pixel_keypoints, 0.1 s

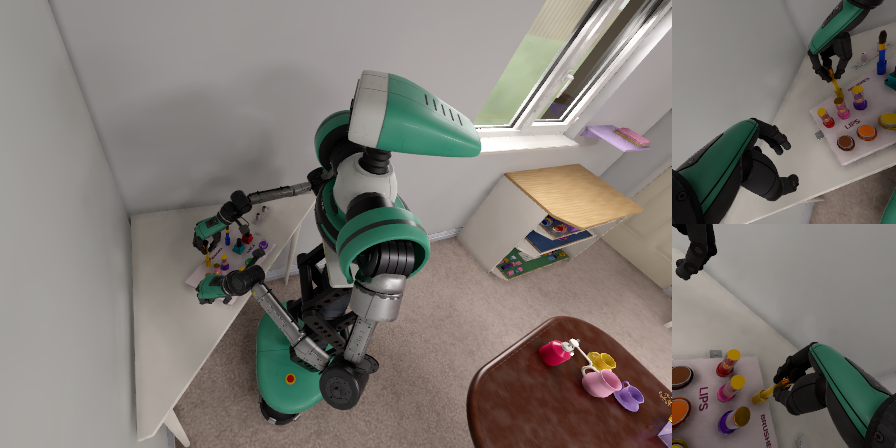R -456 90 1072, -31 71 63, -82 14 -56, 2, tips 16 37 124, 24 54 125, 5 54 125, -10 43 56, -22 42 51. L -357 221 912, -23 67 70, 94 35 -3, 38, tips 15 -21 125, 24 -73 126, 6 -73 126, -10 -40 66, -21 -39 60. Base. Camera 1019, 23 -68 -70

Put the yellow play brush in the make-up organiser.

R373502502372536499370537505t501512496i498494498m500494497r500500500l501500500 L379575500391614500371602500t500500500i500500500m500500500r500500500l500500500 B500500500
